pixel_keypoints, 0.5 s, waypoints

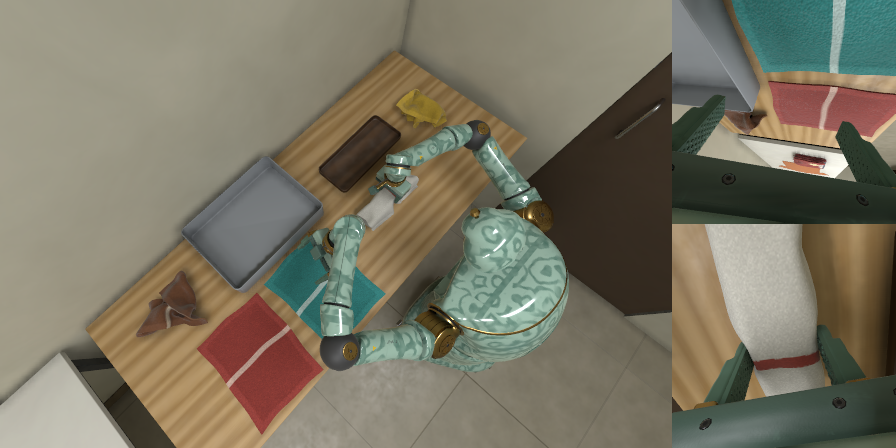R 190 -108 1189, 2 32 95, -73 -64 24, 60. L -76 118 1004, -54 49 69, 47 85 -25, 110. Base. Camera 1180, -2 -33 -94

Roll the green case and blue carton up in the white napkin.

R557431500560463501545444499 L495530500485588499463527501 B505500500
